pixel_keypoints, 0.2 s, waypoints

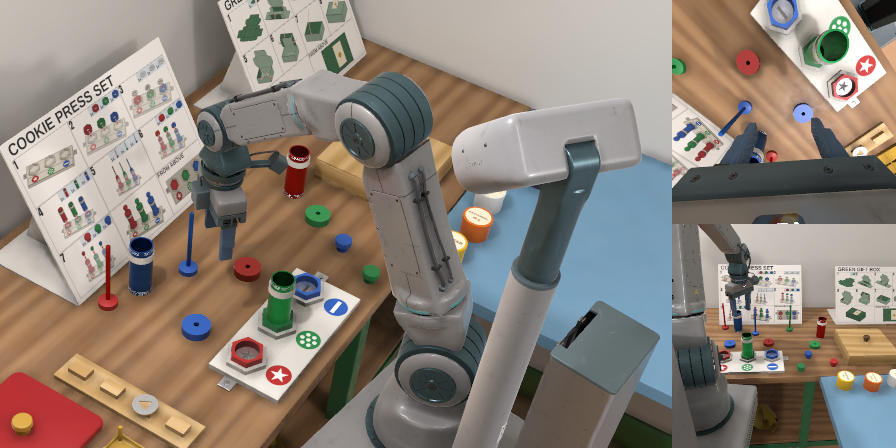R -189 20 1781, -13 74 66, 36 65 -67, 68. Base. Camera 1367, 13 -75 -65

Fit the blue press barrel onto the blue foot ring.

R351424509330488504365530515 B500500500
